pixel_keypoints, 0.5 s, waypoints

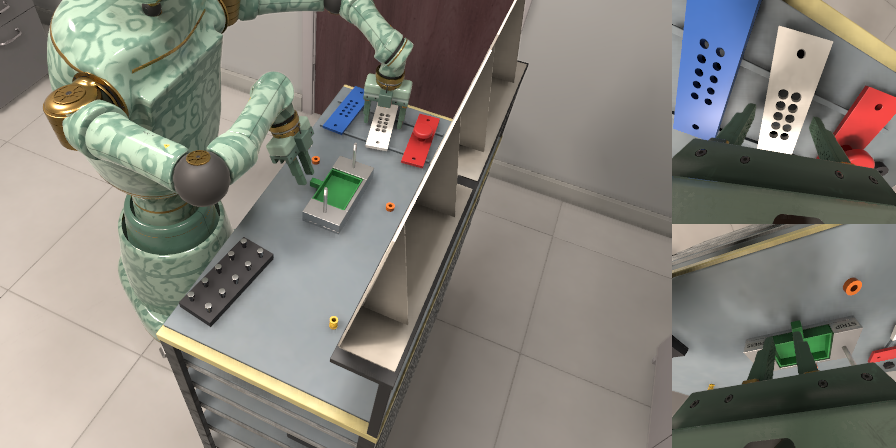R -70 -111 1270, 29 72 63, 43 -68 59, 26. L 122 -268 1459, -5 63 78, 97 20 -10, 76. Base. Camera 984, 4 -63 -77

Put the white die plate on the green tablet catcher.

R445404422455486426470460430 L552289502559350503533342501 B500500500
